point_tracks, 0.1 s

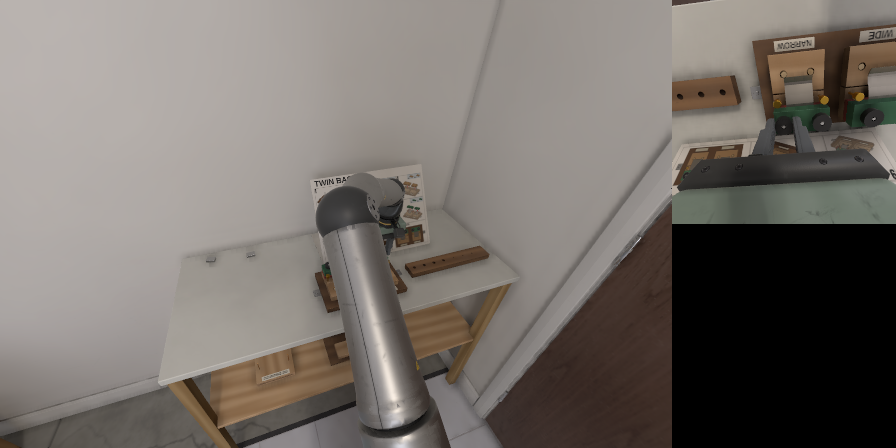R 153 92 887, 0 81 59, -96 17 -24, 24. Base. Camera 678, 0 -81 -59
0: (385.8, 221.2, 0.817)
1: (388.0, 249.6, 0.892)
2: (375.6, 252.3, 0.882)
base: (0.000, 0.000, 0.000)

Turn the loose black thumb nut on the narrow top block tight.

0: (385.9, 221.2, 0.816)
1: (386.4, 250.2, 0.890)
2: (377.3, 251.9, 0.884)
